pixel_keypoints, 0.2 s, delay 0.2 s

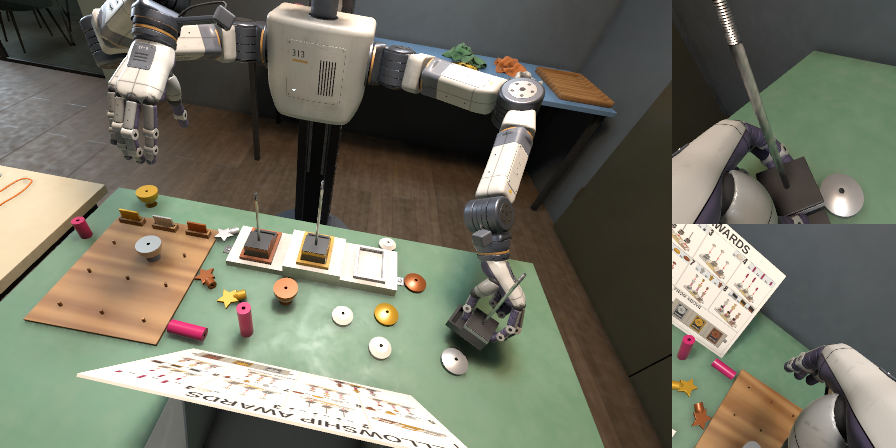R -282 -144 543, -12 71 69, -14 68 -72, 96, tips 15 -12 123, 21 106 124, 4 106 125, -13 107 122, -28 104 102. L 294 204 656, -40 85 35, -75 -52 41, 45, tips 15 -16 124, 23 -76 125, 6 -76 126, -10 -42 57, -22 -41 51. Base. Camera 1417, 12 -71 -69

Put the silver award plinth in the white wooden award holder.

R310255501347346501311396501 L650540531602588543619615541t502478495i499511498m500512497r500500500l500500500 B500500500
